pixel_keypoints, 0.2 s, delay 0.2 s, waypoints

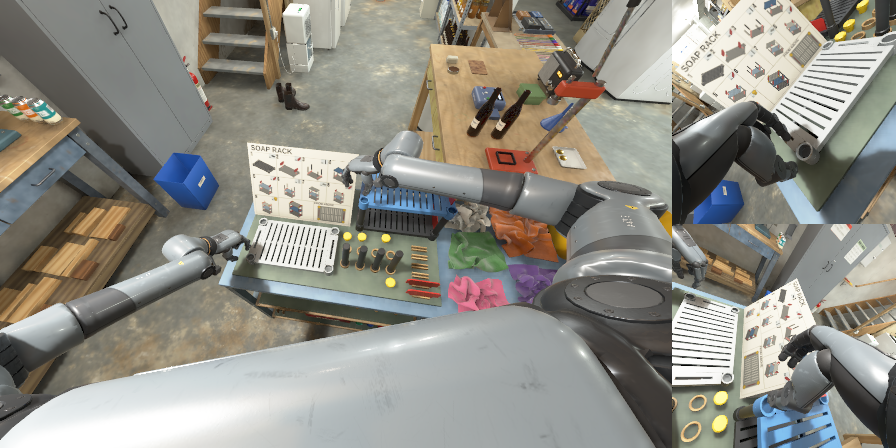R 67 -119 735, -2 53 85, -77 -55 32, 48, tips 17 14 123, 26 79 125, 6 79 124, -13 40 66. L -340 100 815, 0 51 86, -48 75 -45, 19, tips 16 -22 123, 26 -71 125, 6 -44 75, -13 -40 66. Base. Head -10 59. Camera 856, 0 -52 -86

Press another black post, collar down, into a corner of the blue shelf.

R519429481520478482510460486t500500500i500500500m500500500r500500500 L390517500399549497409532503t500500500i500499500m500500500r500500500 B500500500 E501500
